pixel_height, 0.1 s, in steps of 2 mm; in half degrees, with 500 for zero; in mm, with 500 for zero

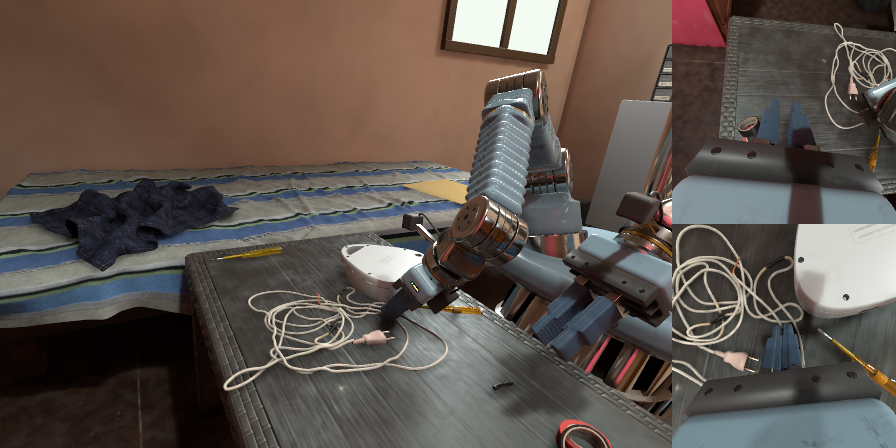R 116 346 562, -42 82 39, 68 0 73, 3. L 254 241 354, -68 70 -21, -29 0 96, 17. Camera 763, 2 33 94, 100 -6 0

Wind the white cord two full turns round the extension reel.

R391305213499500500497 L554337261
